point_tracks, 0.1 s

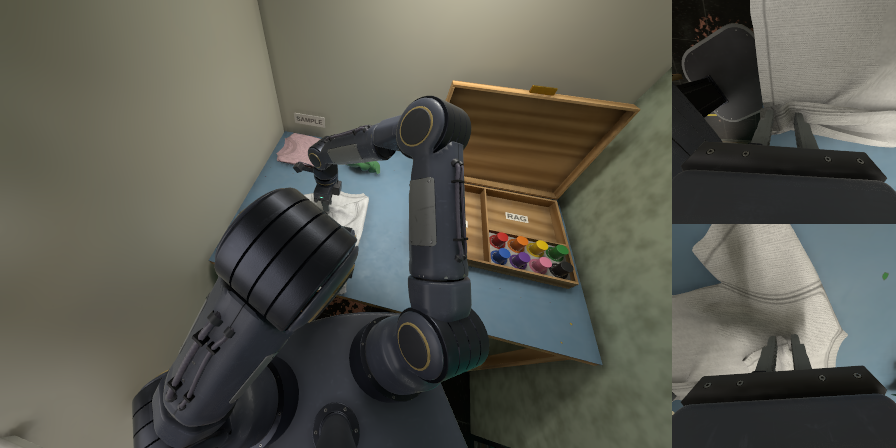R -29 -65 847, 0 54 84, 26 -81 52, 20. L 0 157 709, 0 54 84, 26 -81 52, 29. Base. Head -15 57. Camera 705, 0 -54 -84
0: (325.2, 179.1, 0.747)
1: (324.8, 208.3, 0.837)
2: (328.1, 199.2, 0.858)
10: (334.9, 261.0, 0.608)
11: (337.2, 270.8, 0.722)
12: (332.6, 286.9, 0.696)
base: (0.000, 0.000, 0.000)
head: (-0.261, 0.995)

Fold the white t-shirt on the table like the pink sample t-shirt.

0: (319.9, 177.4, 0.744)
1: (319.7, 207.1, 0.833)
2: (323.9, 197.5, 0.855)
10: (329.8, 258.5, 0.606)
11: (333.2, 268.8, 0.720)
12: (327.7, 284.7, 0.694)
head: (-0.259, 0.995)
